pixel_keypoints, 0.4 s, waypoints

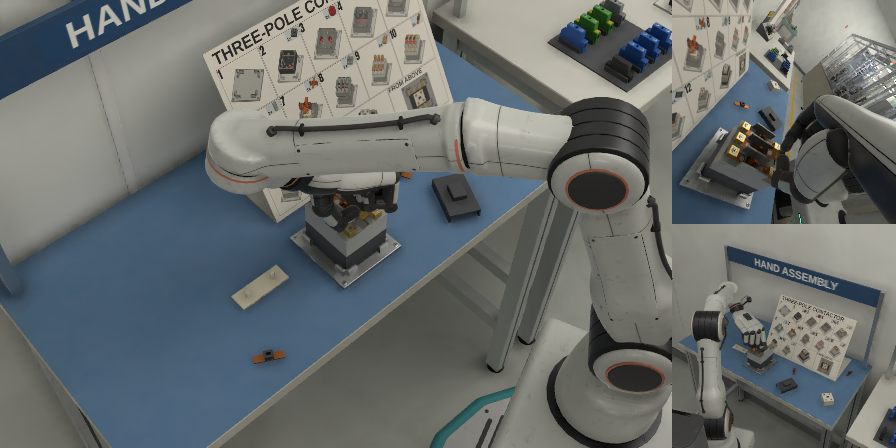R 42 -16 1280, 24 62 75, 79 -57 22, 0, tips 24 51 155, 26 80 157, 10 64 89, -14 60 79, -31 60 72. Base. Camera 1115, 0 -62 -79

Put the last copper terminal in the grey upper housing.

R509405503521494503533479504t501511495i502489494m500500500r500500500l501500500
